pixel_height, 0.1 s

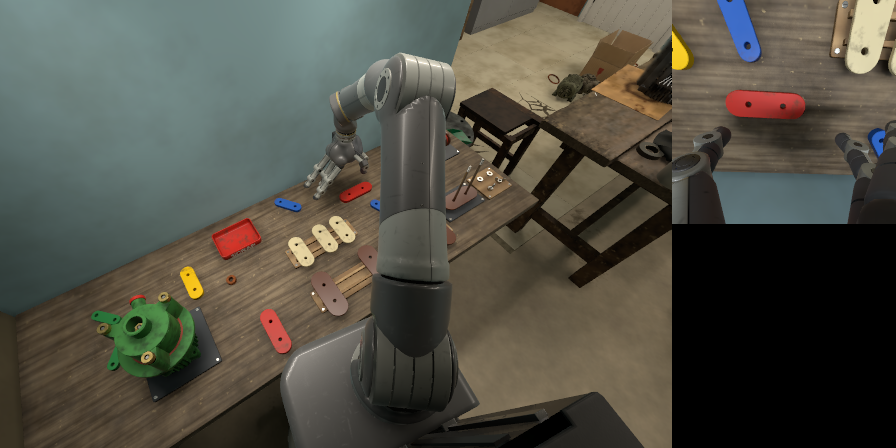R 26 787 744, -1 100 -1, -84 -1 -54, 142, tips 0 -84 176, 30 125 156, 0 82 178, -30 125 156. Base. Head -23 55. Camera 852, 0 82 57, 100 0 0

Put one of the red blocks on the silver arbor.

R349178065500501500499t500500500i500500500m500500500r500500500 B500500500
